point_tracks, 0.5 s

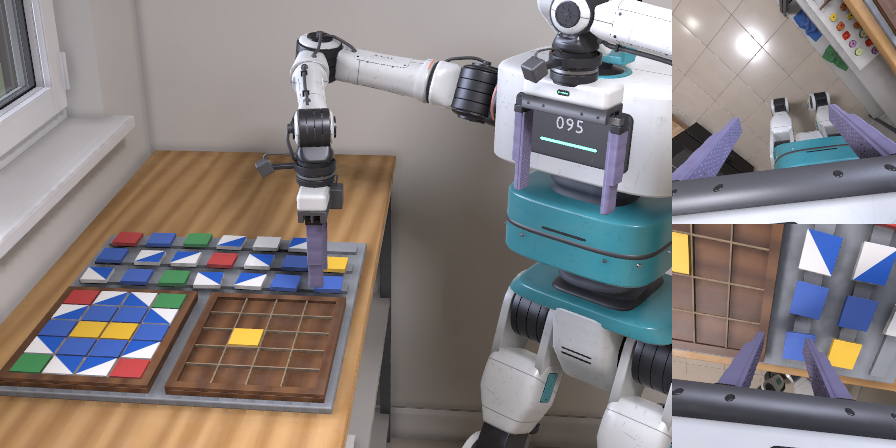R -31 81 1583, 2 91 40, 9 -40 91, 57. L 325 -46 1311, 2 91 41, -73 -27 63, 128. Base. Camera 787, -2 -91 -41
0: (315.4, 205.8, 1.535)
1: (314.7, 280.2, 1.548)
2: (319.6, 260.1, 1.618)
10: (569.6, 110.1, 1.261)
11: (518.1, 178.5, 1.357)
12: (609.9, 204.1, 1.264)
base: (0.000, 0.000, 0.000)

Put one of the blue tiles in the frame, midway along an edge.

0: (325.3, 206.2, 1.560)
1: (325.1, 279.3, 1.575)
2: (329.5, 259.2, 1.644)
10: (569.5, 110.1, 1.261)
11: (518.1, 178.6, 1.357)
12: (609.9, 204.2, 1.264)
